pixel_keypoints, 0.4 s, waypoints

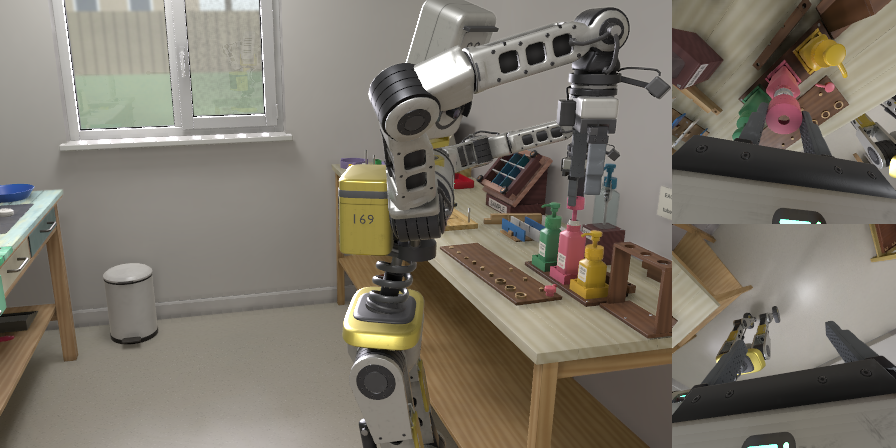R 371 -70 938, 1 96 28, -18 28 -94, 110. L 664 -67 1740, 2 96 29, -67 22 -71, 44. Base. Camera 1534, -1 -96 -28

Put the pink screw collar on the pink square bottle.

R754307500 L740419506731485508740479504 B500500500
